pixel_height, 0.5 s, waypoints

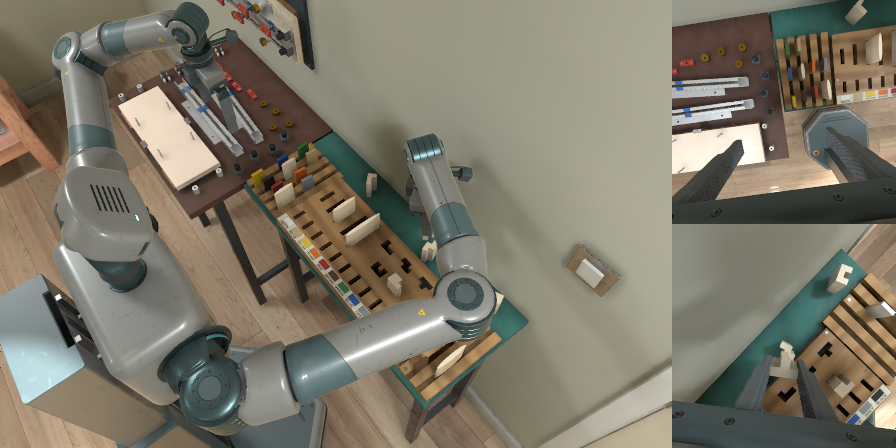R 163 1076 673, 13 99 -4, -31 0 -95, 38. L -356 928 936, 0 100 0, 60 0 -80, 128. Base. Camera 1200, -5 84 53, 100 6 0

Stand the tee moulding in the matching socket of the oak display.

R428238119500611500490 L218111273500500500500 B501500500
